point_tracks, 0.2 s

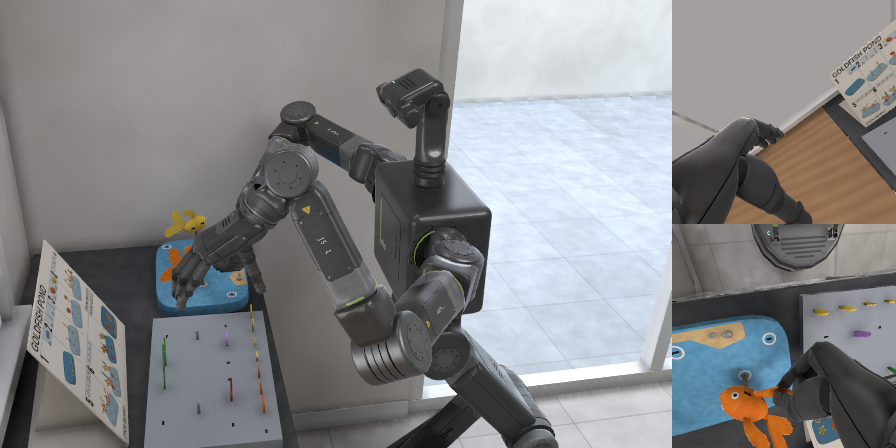R -303 97 1891, -77 28 57, 32 95 -4, 0, tips 15 40 124, 16 53 126, 7 45 63, -10 43 56, -22 42 51. L -172 99 1124, -3 89 46, 98 -7 19, 96, tips 15 12 123, 21 -106 124, 4 -106 125, -13 -107 122, -28 -104 102. Base. Camera 1089, 3 -89 -46
0: (248.8, 248.7, 1.823)
1: (213.9, 257.5, 1.891)
2: (216.3, 265.0, 1.891)
3: (0.015, 0.040, 0.124)
4: (0.016, 0.053, 0.126)
5: (0.007, 0.045, 0.063)
6: (-0.010, 0.043, 0.056)
7: (-0.022, 0.042, 0.051)
10: (217.0, 217.5, 1.069)
11: (259.1, 285.4, 1.136)
12: (181.2, 292.1, 1.113)
13: (0.015, 0.012, 0.123)
14: (0.021, -0.106, 0.124)
15: (0.004, -0.106, 0.125)
16: (-0.013, -0.107, 0.122)
17: (-0.028, -0.104, 0.102)
base: (0.000, 0.000, 0.000)

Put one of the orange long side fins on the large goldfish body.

0: (248.6, 248.4, 1.828)
1: (213.7, 257.3, 1.896)
2: (216.1, 264.8, 1.895)
3: (0.018, 0.052, 0.120)
4: (0.018, 0.041, 0.121)
6: (-0.011, 0.043, 0.056)
7: (-0.021, 0.041, 0.051)
10: (217.1, 217.2, 1.069)
11: (259.2, 285.1, 1.136)
12: (181.4, 291.8, 1.113)
